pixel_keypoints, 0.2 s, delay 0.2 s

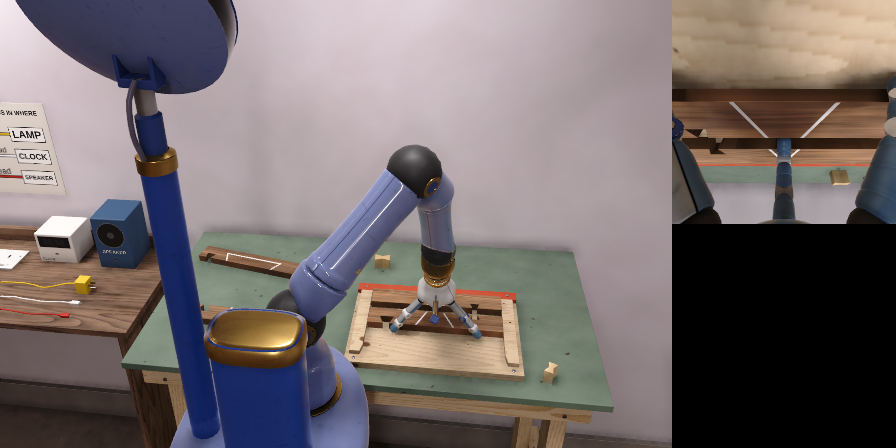R 241 223 1620, 8 67 73, -78 -41 47, 142, tips 0 -114 125, 94 55 129, -19 11 148. Base. Camera 1051, -3 -86 -50

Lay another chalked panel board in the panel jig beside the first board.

R599592496625655501571609497t500507506i498499503m498501499 B500500500
